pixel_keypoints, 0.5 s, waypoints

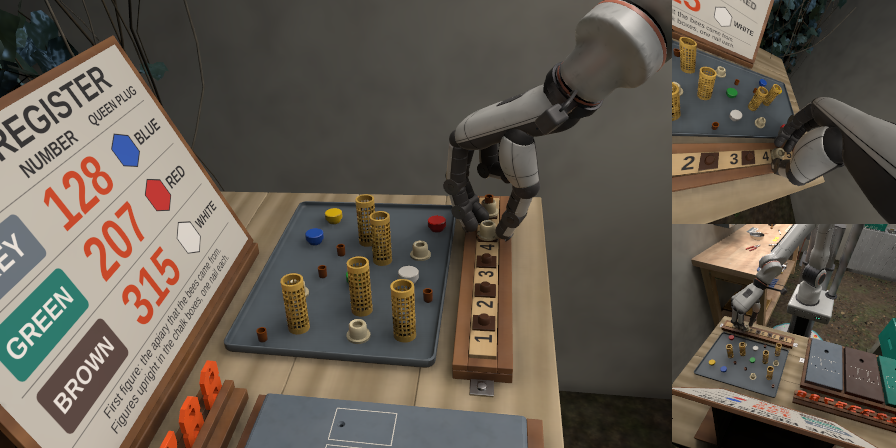R 197 -6 870, 7 84 53, -70 -34 63, 22, tips 21 45 177, 34 88 178, 9 88 177, -14 57 92, -31 57 82. Camera 498, -9 -86 -50

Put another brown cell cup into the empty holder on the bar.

R651343487661481486630465489t500499500i500500500m500499500r500500501l500499503
